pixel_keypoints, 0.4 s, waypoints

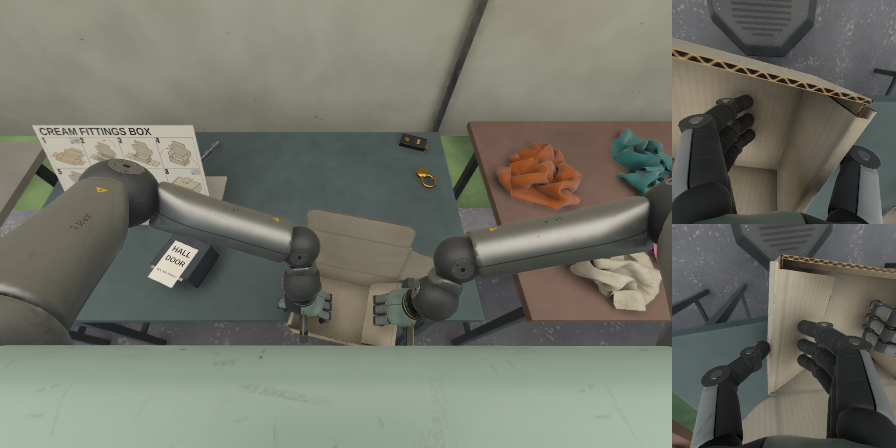R 136 215 718, -14 39 91, -99 -10 -11, 31, tips 0 -26 145, 23 24 147, 0 23 146, -23 23 147. L -79 225 781, -5 49 87, -100 -6 -3, 67, tips 0 42 145, 23 -43 147, 0 -43 147, -23 -43 147. Base. Head 0 60. Camera 1613, 0 -50 -87

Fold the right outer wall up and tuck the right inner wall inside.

R564627532562641520545636532t500501500i500497499m500500500r500500500 L468608507451626505487629507t500500500i500501500m500498500r500501500 B500500500
